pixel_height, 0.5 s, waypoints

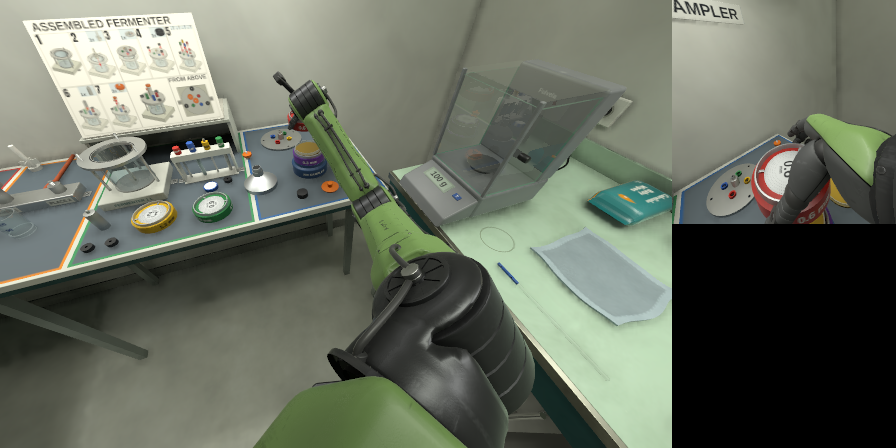R -103 321 732, -49 69 52, 61 -15 78, 96, tips 7 -14 121, 21 116 118, 3 106 123, -14 103 120. Base. Camera 517, 0 75 66, 100 0 0

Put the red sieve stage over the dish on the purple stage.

R304136123499501500498t498514502i500499500m501489500r501488501 B500500500
